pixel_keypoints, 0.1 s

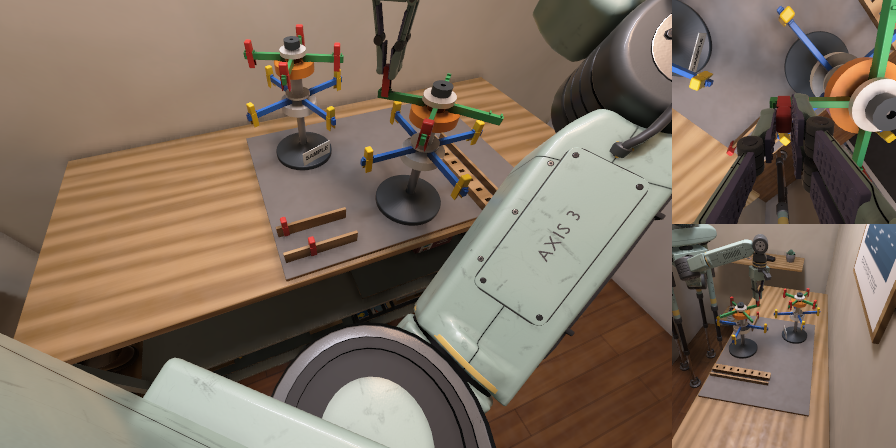R 90 -275 469, 5 61 79, 91 30 -29, 12. Base. Camera 537, 0 -59 -81

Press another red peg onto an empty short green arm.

R556132512545261505557262511
